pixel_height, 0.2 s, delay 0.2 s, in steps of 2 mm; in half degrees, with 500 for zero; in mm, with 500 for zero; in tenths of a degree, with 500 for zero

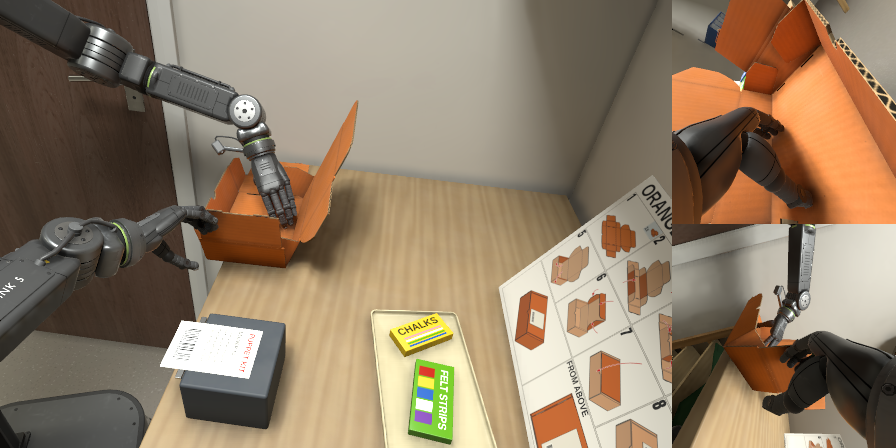R -182 495 576, 65 72 25, 12 -42 90, 50, tips 13 8 105, 18 70 105, 3 72 105, -11 71 102, -23 73 92. L -86 579 796, 24 97 5, -31 3 95, 81, tips 11 11 102, 17 -86 105, 3 -89 105, -10 -90 102, -23 -87 86. Base. Camera 1442, 4 60 80, 100 -7 0

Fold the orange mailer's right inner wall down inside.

R191257466498506497501t500500500i500500500m500500501r500500500l501500500 L272213428500500501490t505496501i501511503m500500500r500500500l499498498 B500500500
